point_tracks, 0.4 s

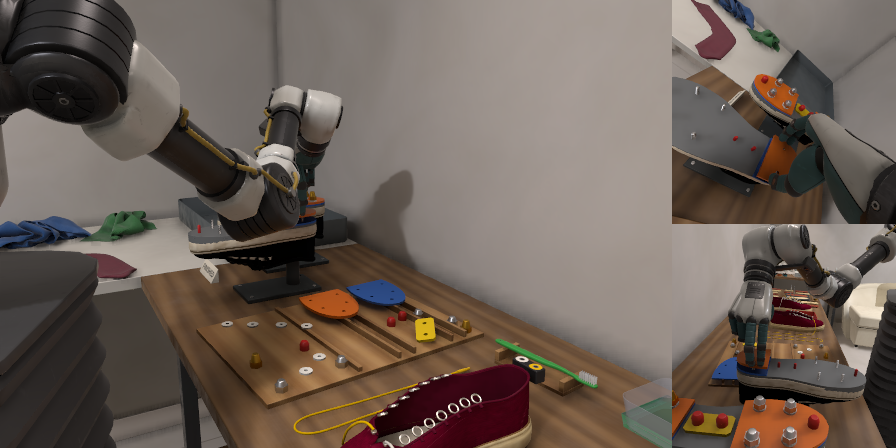R -87 -38 1167, 1 97 24, -45 -21 87, 53, tips 14 15 125, 23 81 126, 6 84 125, -10 43 56, -22 41 51. Base. Camera 418, -1 -97 -24
0: (292.2, 147.4, 1.139)
1: (300.6, 208.2, 1.136)
2: (287.1, 201.9, 1.198)
3: (0.014, 0.015, 0.125)
4: (0.023, 0.081, 0.126)
5: (0.006, 0.084, 0.125)
6: (-0.010, 0.043, 0.056)
7: (-0.022, 0.041, 0.051)
base: (0.000, 0.000, 0.000)

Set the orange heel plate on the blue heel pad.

0: (292.4, 147.9, 1.141)
1: (299.4, 207.9, 1.144)
2: (288.6, 202.9, 1.194)
3: (0.017, 0.039, 0.120)
4: (0.023, 0.070, 0.124)
5: (0.006, 0.071, 0.123)
7: (-0.021, 0.041, 0.051)
